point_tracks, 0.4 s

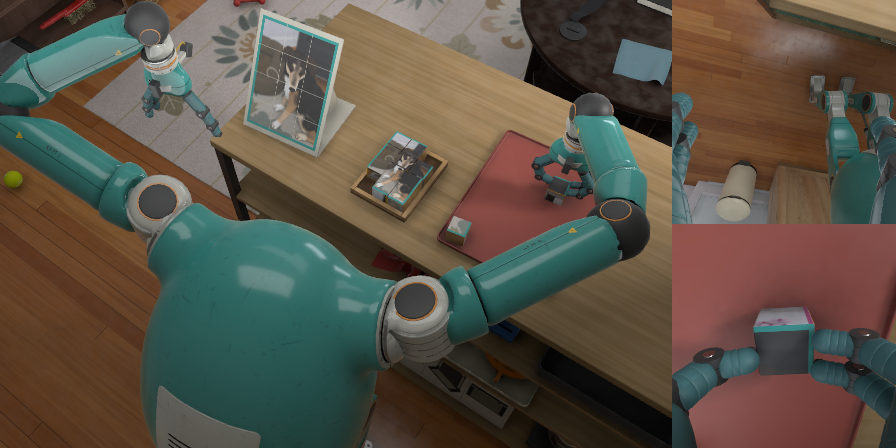R 477 -80 1372, 4 53 85, 87 39 -29, 34, tips 0 -25 130, 12 26 131, -12 26 130. L -299 -206 1253, 5 52 85, 90 34 -26, 126, tips 0 75 145, 12 -74 147, -12 -74 147. Base. Camera 1191, -5 -52 -85
0: (573.2, 150.6, 1.271)
1: (545.8, 180.8, 1.380)
2: (570.3, 190.3, 1.365)
3: (0.000, -0.025, 0.130)
4: (0.012, 0.026, 0.131)
5: (-0.012, 0.026, 0.130)
10: (165.3, 73.3, 1.151)
11: (214.0, 129.0, 1.234)
12: (151.2, 106.6, 1.273)
13: (0.000, 0.075, 0.145)
14: (0.012, -0.074, 0.147)
15: (-0.012, -0.074, 0.147)
base: (0.000, 0.000, 0.000)

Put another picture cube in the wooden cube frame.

0: (572.8, 148.3, 1.265)
1: (548.6, 180.0, 1.372)
2: (566.1, 186.9, 1.361)
3: (0.000, -0.023, 0.128)
4: (0.012, 0.023, 0.129)
5: (-0.012, 0.024, 0.130)
10: (165.5, 73.3, 1.151)
11: (214.1, 129.0, 1.234)
12: (151.3, 106.6, 1.273)
